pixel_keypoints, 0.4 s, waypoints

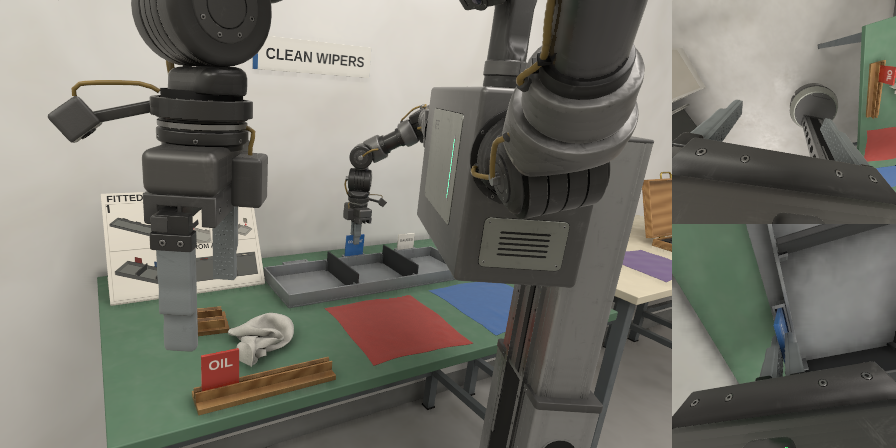R 65 55 1561, -7 96 28, 46 28 -84, 5. L -104 56 368, -6 96 28, 1 -28 96, 110. Base. Camera 583, 6 -96 -28

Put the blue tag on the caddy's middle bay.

R520478502516528499518530505 L370376499392557500345664499 B500500500
